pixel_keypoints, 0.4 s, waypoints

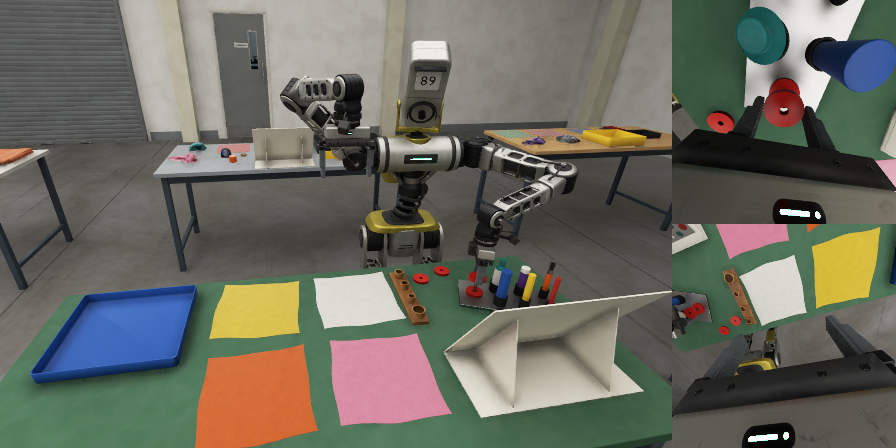R 27 -136 961, -1 90 44, -99 4 -10, 110. L 452 164 1162, -1 90 45, -24 43 -87, 54. Base. Camera 738, 1 -90 -44

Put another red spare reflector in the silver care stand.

R510352500 L647527501641585504639568497 B500500500
